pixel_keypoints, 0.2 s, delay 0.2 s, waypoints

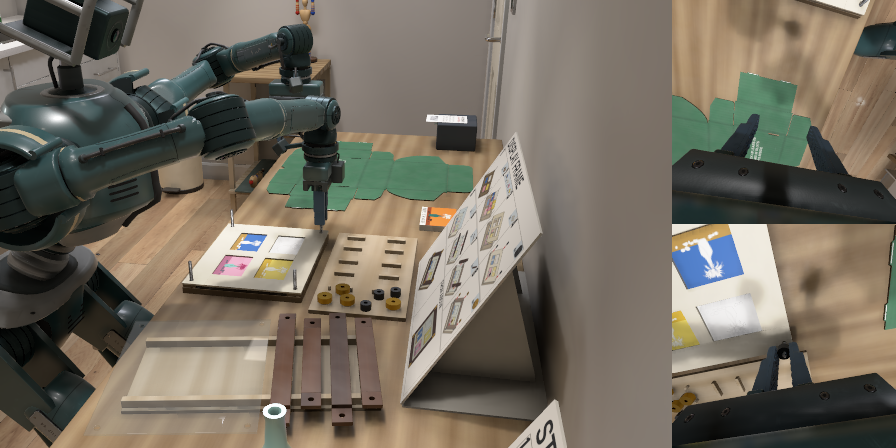R -30 -15 1364, 0 92 40, 17 -39 90, 16. L -85 -193 1523, 0 91 40, -99 -7 16, 67. Base. Camera 588, 0 -92 -40

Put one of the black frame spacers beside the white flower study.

R484408503482497506486490500 L459288500
